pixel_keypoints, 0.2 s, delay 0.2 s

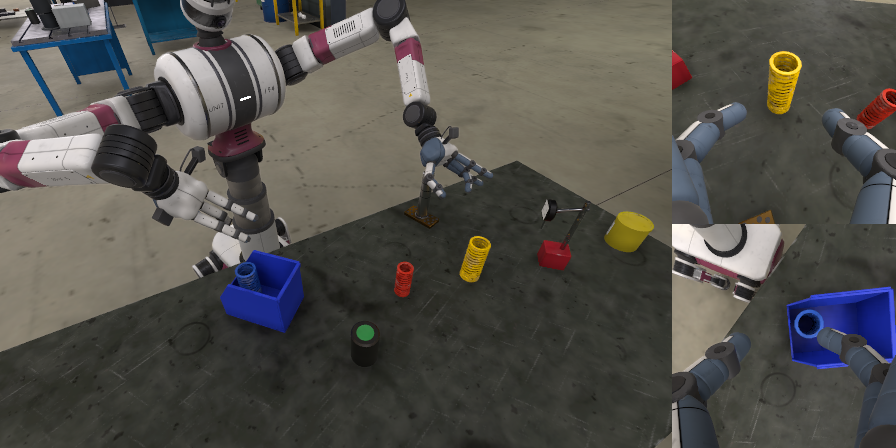R -261 -12 722, 20 37 91, 93 23 -29, 53, tips 0 -36 144, 23 98 133, 0 34 146, -23 102 129. L 305 -89 899, 31 90 -31, -93 22 -28, 60, tips 0 40 145, 23 -100 132, 0 -38 147, -23 -102 130. Camera 728, -3 -75 -66

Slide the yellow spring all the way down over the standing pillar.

R338451501359483502390496499t500499500i500503497m500499500r500500500 L613417407622492441643477449t500499500i500497497m500500500r500499499
